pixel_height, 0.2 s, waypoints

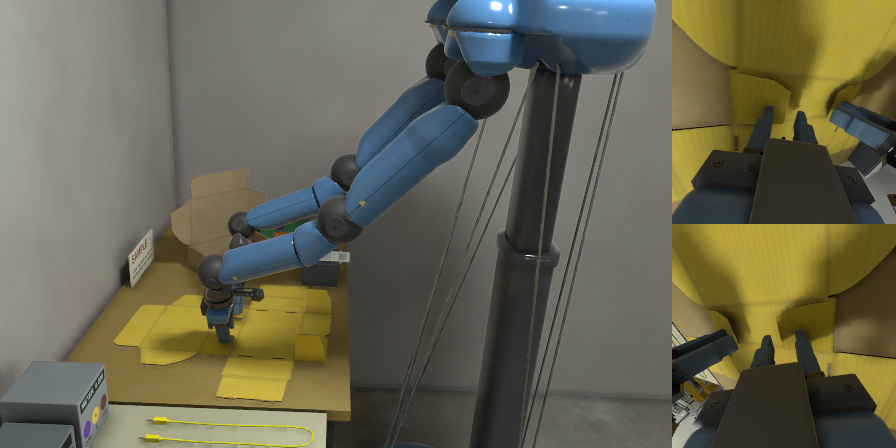R -233 767 1411, -3 91 -41, 5 41 91, 32. L -237 765 1294, 3 91 41, 5 -41 91, 32. Base. Camera 798, 1 34 94, 100 -4 0

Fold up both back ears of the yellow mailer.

R235300053500500500538 L224324054501500500538 B500500500
